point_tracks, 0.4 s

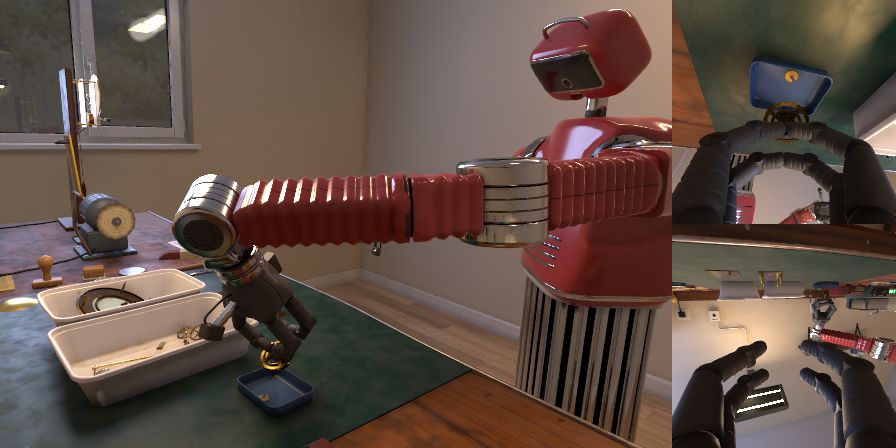R 36 15 1113, -60 14 -79, 80 14 -58, 37, tips 18 -26 147, 18 27 147, -18 26 147, -18 -26 146. L -73 171 651, 28 76 58, -81 -14 57, 0, tips 19 9 130, 18 -6 130, -18 -6 130, -18 6 130. Camera 375, 2 -98 -20
0: (375.5, 222.3, 1.208)
1: (340.3, 227.5, 1.130)
2: (359.4, 231.0, 1.096)
3: (0.018, -0.026, 0.147)
4: (0.018, 0.027, 0.147)
5: (-0.018, 0.026, 0.147)
6: (-0.018, -0.026, 0.146)
10: (251.2, 284.7, 0.581)
11: (278.7, 340.0, 0.656)
12: (289.1, 344.1, 0.645)
13: (0.019, 0.009, 0.130)
14: (0.018, -0.006, 0.130)
15: (-0.018, -0.006, 0.130)
16: (-0.018, 0.006, 0.130)

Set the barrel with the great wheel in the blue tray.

0: (375.3, 222.3, 1.208)
1: (340.1, 227.6, 1.130)
2: (359.2, 231.1, 1.096)
3: (0.018, -0.027, 0.147)
10: (248.3, 312.8, 0.585)
11: (278.3, 361.5, 0.663)
12: (288.6, 365.8, 0.652)
13: (0.019, 0.004, 0.127)
14: (0.018, 0.004, 0.124)
15: (-0.018, 0.004, 0.125)
16: (-0.018, -0.004, 0.124)
